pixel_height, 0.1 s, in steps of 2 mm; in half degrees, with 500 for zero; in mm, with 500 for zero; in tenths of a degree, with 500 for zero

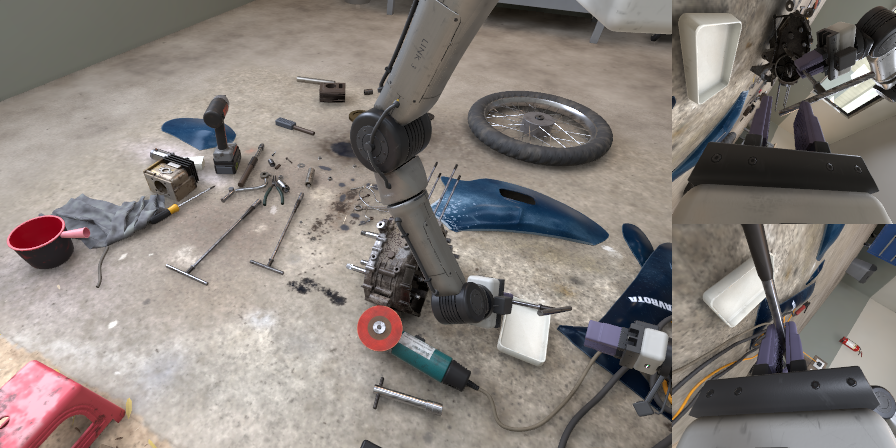R 349 678 501, 74 52 43, 10 -72 69, 8. L 501 675 416, -80 25 55, -40 -90 -17, 30. Base. Camera 839, 0 68 74, 100 0 0

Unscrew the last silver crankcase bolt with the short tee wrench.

R497297080500500500492 L592334082494502504500 B500500500
